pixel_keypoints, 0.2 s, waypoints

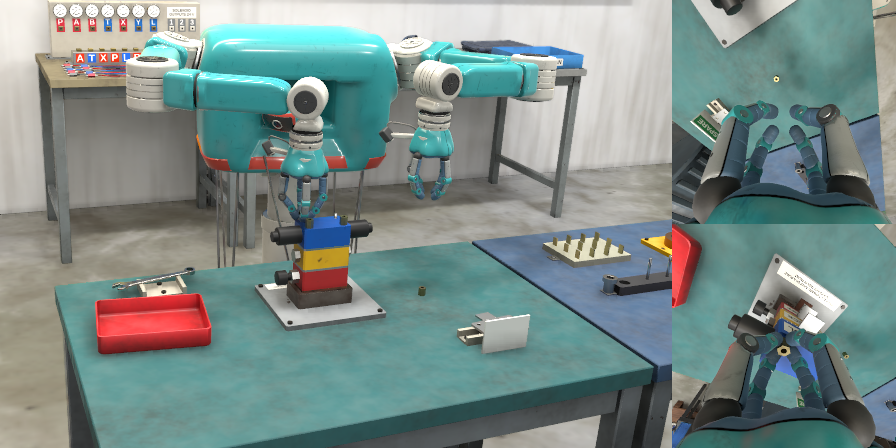R -62 -20 1614, -6 94 33, 99 0 16, 9, tips 0 -11 124, 12 0 123, 0 11 124, -12 0 124. L 176 -62 1681, -5 94 34, -65 -29 70, 22, tips 0 18 123, 18 0 123, 0 -18 123, -18 0 123. Base. Camera 707, 5 -94 -34

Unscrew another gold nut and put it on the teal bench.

R469388500461483499470481501t500515491i481500488m500479486r521500487 L596359500581445501599454499t500500500i500500500m500500500r500500500 B500500500
